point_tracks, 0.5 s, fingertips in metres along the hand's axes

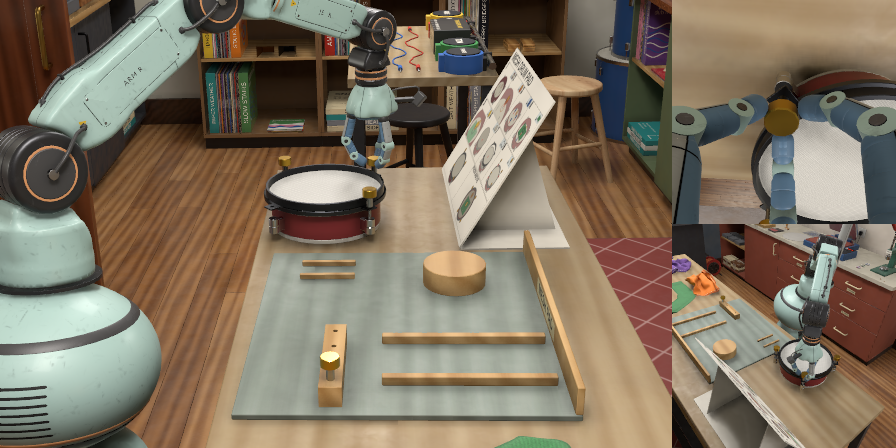R 71 -125 1844, 4 92 40, -48 37 -80, 25, tips 0 -22 146, 18 10 145, -17 9 145. Base. Camera 1538, -3 -92 -38
0: (370.6, 97.2, 1.796)
1: (377.3, 154.1, 1.862)
2: (366.7, 161.5, 1.826)
3 thumb: (0.000, -0.022, 0.146)
4 index: (0.018, 0.010, 0.145)
5 middle: (-0.017, 0.009, 0.145)
base: (0.000, 0.000, 0.000)

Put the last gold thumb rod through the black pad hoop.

0: (364.4, 69.5, 1.748)
1: (375.7, 126.1, 1.821)
2: (366.5, 136.1, 1.781)
3 thumb: (0.000, -0.024, 0.146)
4 index: (0.020, 0.012, 0.146)
5 middle: (-0.021, 0.011, 0.146)
